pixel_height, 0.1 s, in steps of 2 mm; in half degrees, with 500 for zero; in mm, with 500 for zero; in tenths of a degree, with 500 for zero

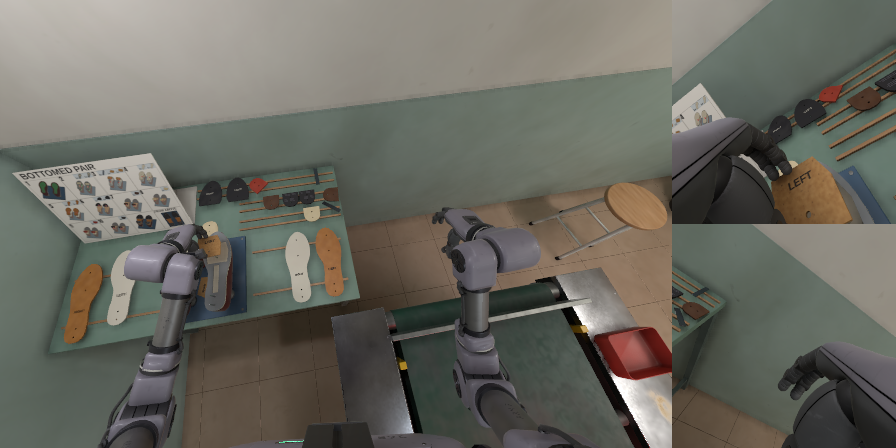R 299 595 223, 0 100 0, -4 0 100, 71, tips 15 4 125, 24 89 125, 5 89 125, -11 40 66, -27 38 59. L -418 673 215, 0 100 0, 31 0 -95, 52, tips 15 -13 124, 23 -78 125, 5 -83 125, -12 -43 56, -28 -40 51. Base. Camera 1652, 0 92 39, 100 0 0

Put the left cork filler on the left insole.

R441233528500500500499t500500500i500500500m500500500r500500500l500500500 L203245487500501500485t501485498i499507499m500509498r500500500l500500501 B500500500
